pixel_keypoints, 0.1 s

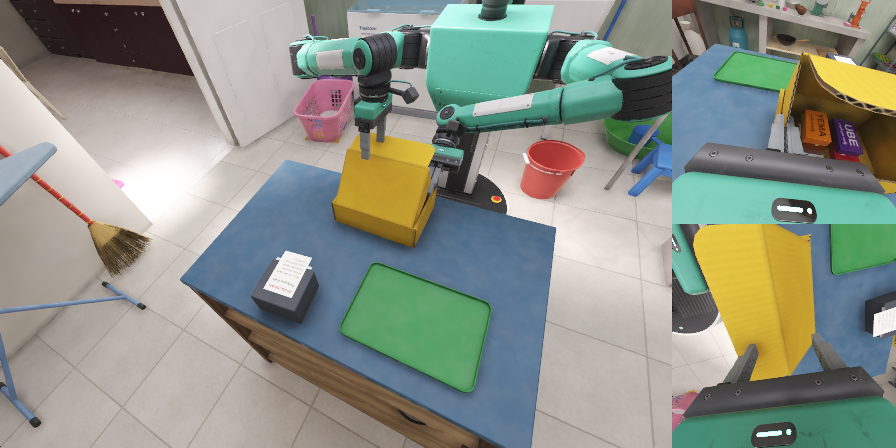R 94 -198 774, 7 72 69, -49 62 -61, 80. L 243 -91 811, -38 91 -15, -88 -30 37, 2. Base. Camera 1508, -12 -63 -77

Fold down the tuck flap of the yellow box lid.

R537326518545377521528409522 L605388497588447495593448499 B500500500
